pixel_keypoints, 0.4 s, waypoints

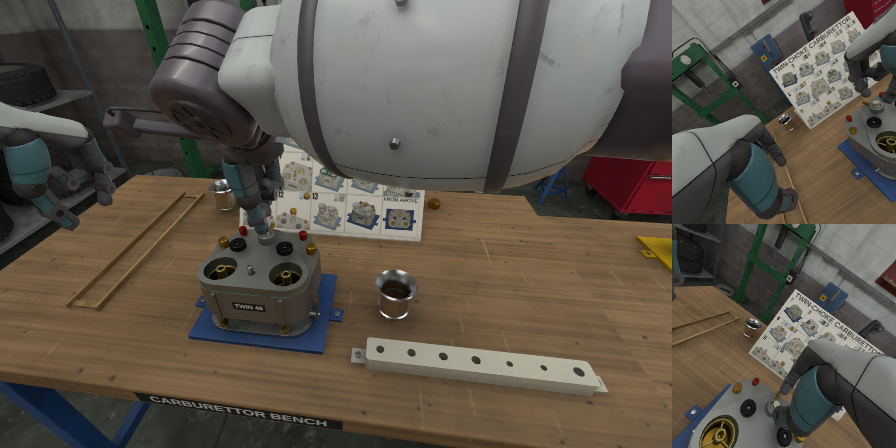R -113 -15 484, 1 79 61, 2 -61 79, 9, tips 21 37 153, 23 79 155, 9 54 91. L -366 -27 454, 1 80 59, -19 58 -79, 23, tips 22 -28 153, 22 -89 155, 9 -54 92. Camera 1284, -1 -81 -59

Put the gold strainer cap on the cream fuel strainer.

R523396420520524419520496446t500491501i499508500m500500502 L203349499239482503261460495t500500500i500500500m500500500
